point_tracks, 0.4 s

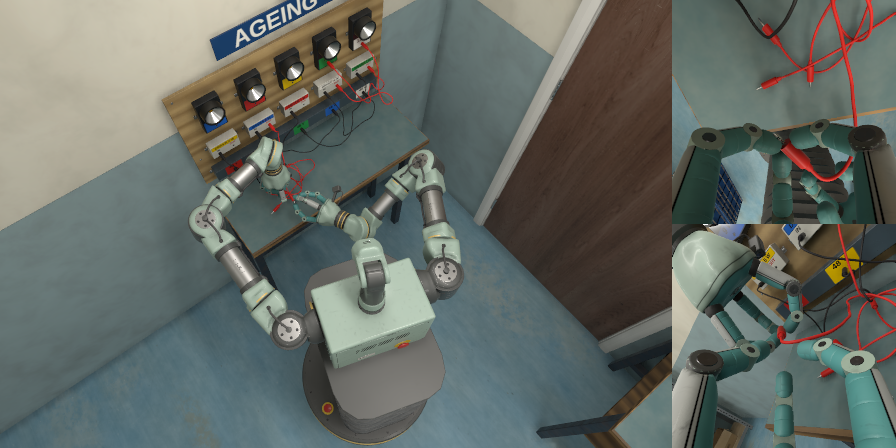R -124 -80 1562, -88 -41 26, 18 23 96, 31, tips 0 -24 146, 20 12 146, -20 12 147. L -191 -105 1586, 3 45 89, 58 -74 35, 7, tips 0 15 133, 8 -6 130, -8 -7 131. Base. Camera 2298, -3 -45 -89
0: (329.2, 213.4, 1.531)
1: (296.0, 196.9, 1.538)
2: (299.9, 201.1, 1.586)
3: (0.000, -0.024, 0.146)
4: (0.020, 0.012, 0.146)
5: (-0.020, 0.012, 0.147)
10: (273.6, 173.0, 1.478)
11: (281.4, 189.3, 1.590)
12: (276.4, 195.0, 1.581)
13: (0.000, 0.015, 0.133)
14: (0.008, -0.006, 0.130)
15: (-0.008, -0.007, 0.131)
base: (0.000, 0.000, 0.000)

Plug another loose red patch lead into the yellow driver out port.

0: (319.2, 204.2, 1.509)
1: (286.0, 191.6, 1.539)
2: (294.2, 193.6, 1.585)
10: (273.5, 173.0, 1.478)
11: (280.6, 190.1, 1.589)
12: (277.0, 194.3, 1.582)
13: (0.000, 0.009, 0.129)
14: (0.005, -0.003, 0.128)
15: (-0.005, -0.003, 0.128)
